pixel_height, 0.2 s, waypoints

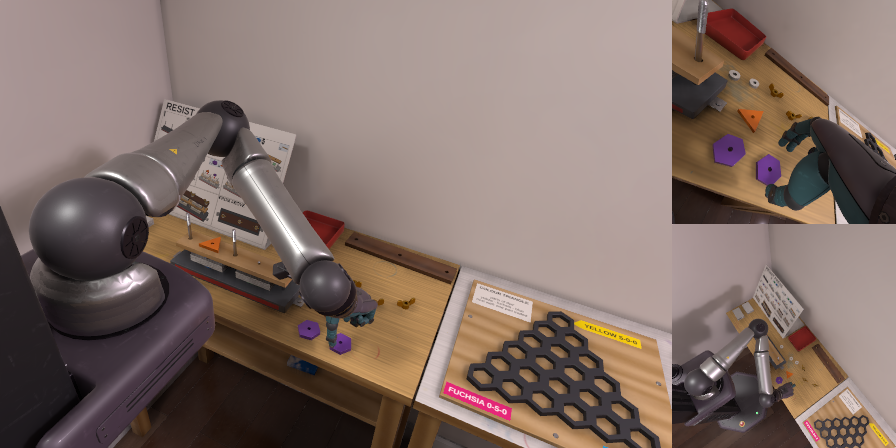R 66 653 600, 0 100 0, 51 0 86, 56, tips 15 11 124, 24 82 125, 7 82 125, -9 40 66, -21 39 59. Base. Camera 700, 5 56 83, 100 -8 0

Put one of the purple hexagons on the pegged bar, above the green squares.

R340336024500502500501t500500500i499500500m500500500r500500500l499500499 B500500500
